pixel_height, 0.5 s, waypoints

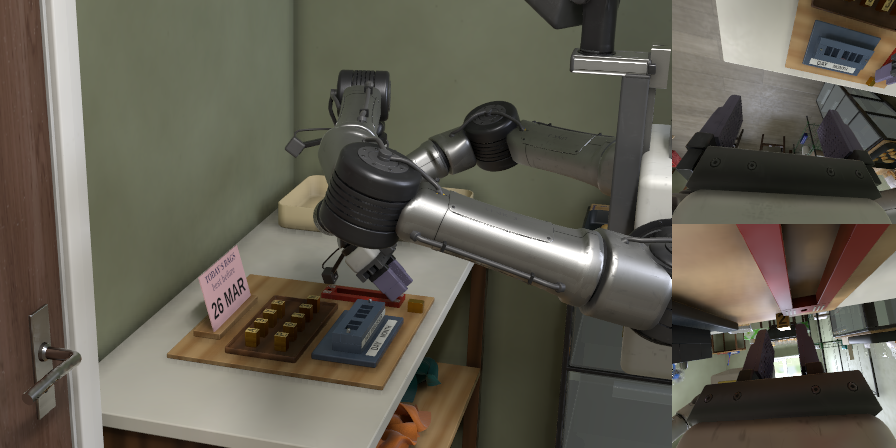R 122 762 1878, 68 71 -21, 29 0 96, 30. L 44 518 1574, 0 100 0, 27 0 96, 94. Camera 815, 0 32 95, 100 -1 0

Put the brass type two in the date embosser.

R408296035
